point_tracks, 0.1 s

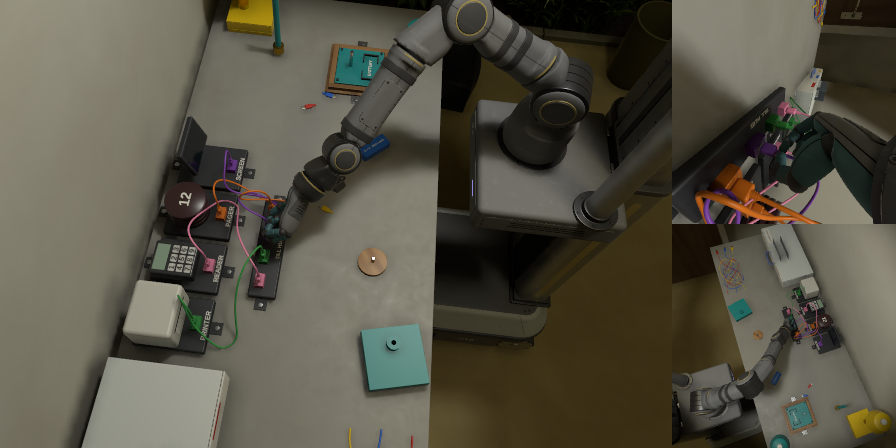R -142 7 1096, -79 19 58, -11 89 -44, 0, tips 15 31 90, 16 44 91, 5 36 57. Base. Camera 1047, 4 -44 -90
0: (309.1, 214.0, 1.026)
1: (263.3, 221.9, 1.101)
2: (261.6, 231.0, 1.092)
3: (0.015, 0.031, 0.090)
4: (0.016, 0.044, 0.091)
5: (0.005, 0.036, 0.057)
base: (0.000, 0.000, 0.000)

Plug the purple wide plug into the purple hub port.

0: (308.8, 215.6, 1.033)
1: (263.3, 223.2, 1.107)
2: (261.6, 232.4, 1.098)
3: (0.017, 0.045, 0.082)
4: (0.019, 0.030, 0.081)
5: (0.005, 0.036, 0.054)
